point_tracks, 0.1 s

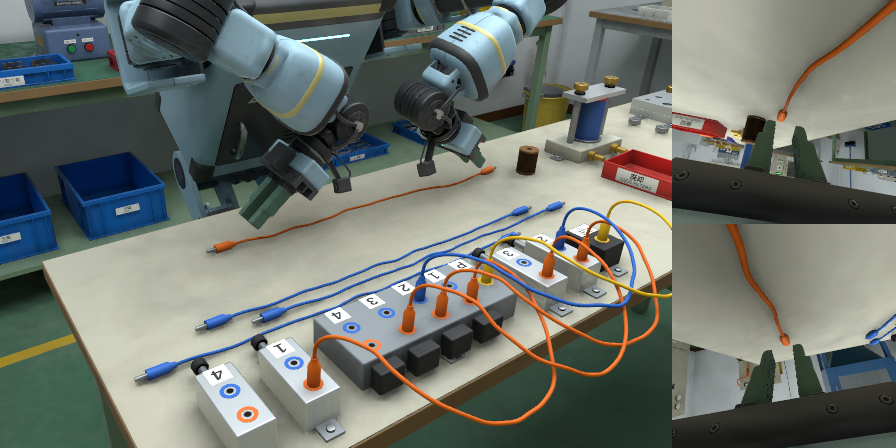R -128 -11 938, -65 76 -7, 55 40 -73, 22. L 262 -126 1166, 57 35 74, -64 -38 67, 22. Base. Camera 1274, 1 -88 -47
0: (302.7, 157.4, 0.947)
1: (246.1, 210.4, 0.953)
2: (258.5, 221.1, 0.922)
10: (443.8, 128.4, 1.077)
11: (462.7, 154.4, 1.179)
12: (479.8, 161.0, 1.152)
base: (0.000, 0.000, 0.000)

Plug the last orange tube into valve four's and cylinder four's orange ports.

0: (300.0, 159.2, 0.945)
1: (243.4, 212.4, 0.952)
2: (255.7, 223.2, 0.920)
10: (446.3, 128.9, 1.080)
11: (464.9, 154.8, 1.183)
12: (481.9, 161.4, 1.155)
